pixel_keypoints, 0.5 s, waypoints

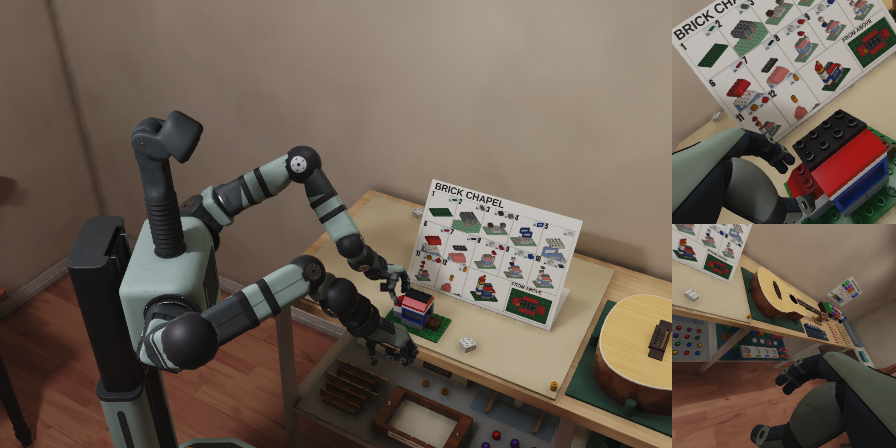R 103 259 1360, 2 82 58, 100 -6 6, 45, tips 12 10 104, 19 68 105, 5 68 105, -8 34 55. L 172 188 1891, 28 87 41, -53 50 -69, 35, tips 14 -15 104, 20 -62 105, 6 -62 105, -9 -36 47. Base. Camera 1335, -2 -81 -58

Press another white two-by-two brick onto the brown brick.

R554629500533702500570697500t500500500i500501500m500501500r500500499 L549507485548575486564558486t499505500i500493500m499494500r500501507 B500500500
